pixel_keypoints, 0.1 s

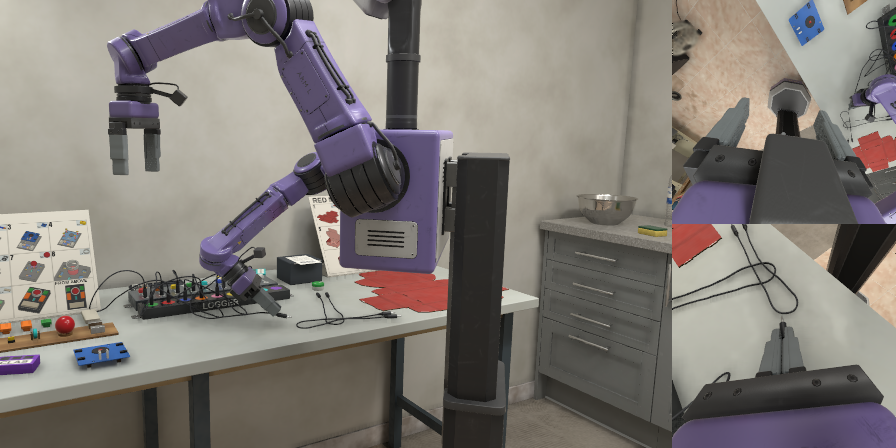R -160 220 1522, 71 70 12, 1 17 -99, 5. L -383 -110 1131, -1 99 16, 26 -15 95, 94. Base. Camera 503, 1 -99 -16

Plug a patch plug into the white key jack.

R413529504436586504436588509 L300318500319411500285415500 B500500500
